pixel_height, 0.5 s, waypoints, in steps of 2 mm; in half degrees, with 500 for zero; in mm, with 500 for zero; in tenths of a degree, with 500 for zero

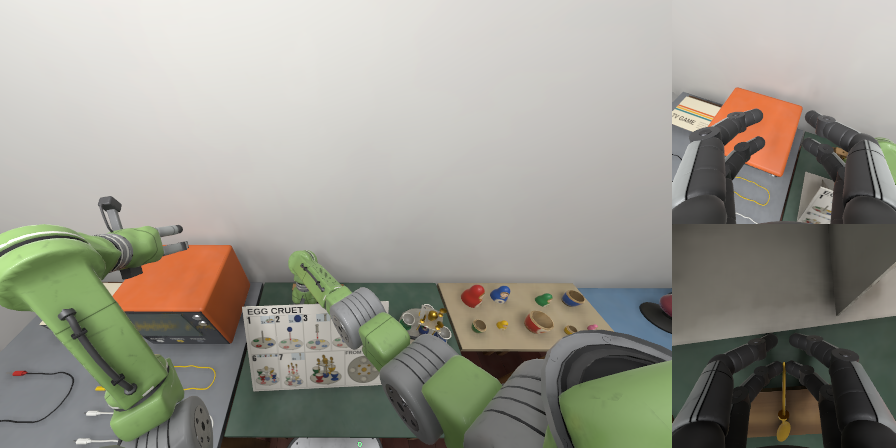R -107 839 375, 0 96 -28, -100 2 7, 12, tips 18 -14 146, 18 14 146, -18 8 147, -18 -9 147. L -388 373 335, -23 64 73, 95 0 30, 46, tips 18 31 146, 18 -32 146, -18 -31 147, -18 31 146. Base. Camera 1675, 0 69 72, 100 0 0

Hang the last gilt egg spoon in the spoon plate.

R310329424470488503501t500500500i500500500m500492497r500508497 L161240651500500500499i500500500m500500500r500500500 B500500500
